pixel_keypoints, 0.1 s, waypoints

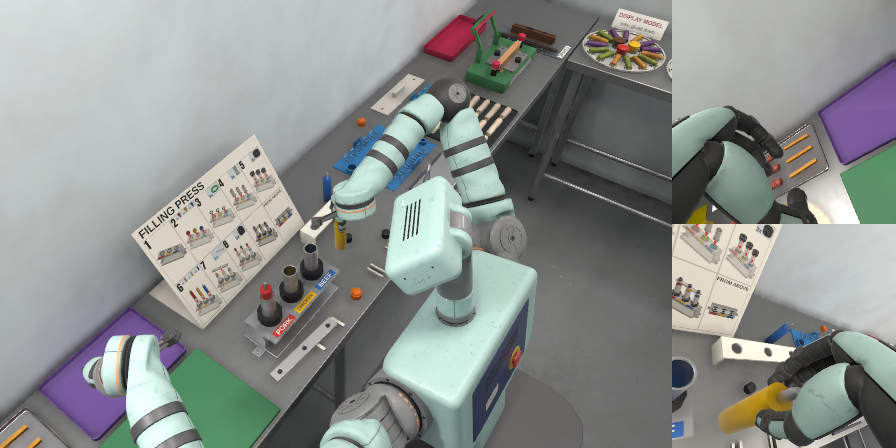R 9 -2 1249, 1 66 75, -16 -74 65, 19, tips 13 23 104, 20 55 105, 5 56 105. L -358 271 895, 0 67 75, 94 26 -24, 21, tips 14 -16 90, 14 -62 92, 5 -37 63. Base. Camera 1181, 0 -67 -75

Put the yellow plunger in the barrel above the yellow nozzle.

R453445418456513427455499421t502515495i499492498m500493497 L257693499291751501272740499t500500501m500500500 B500500500
